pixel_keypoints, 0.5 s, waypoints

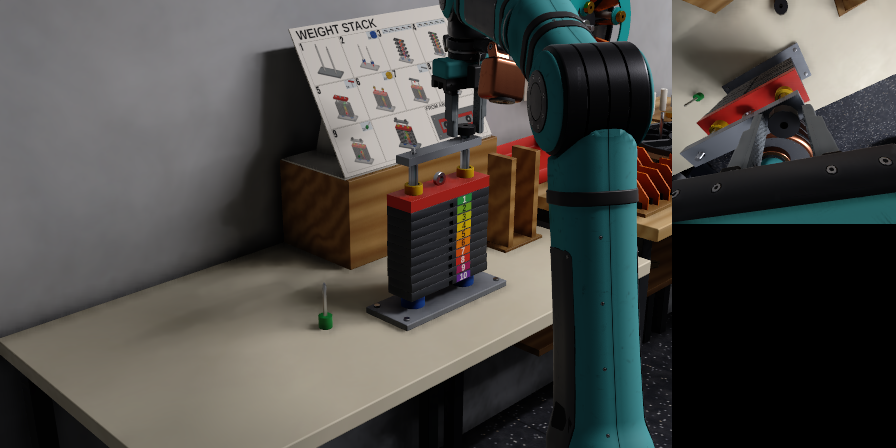R 222 -165 1600, 2 93 35, 90 -18 41, 42. Camera 719, -3 -94 -35

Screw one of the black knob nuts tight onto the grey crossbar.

R629250500632362488623347511
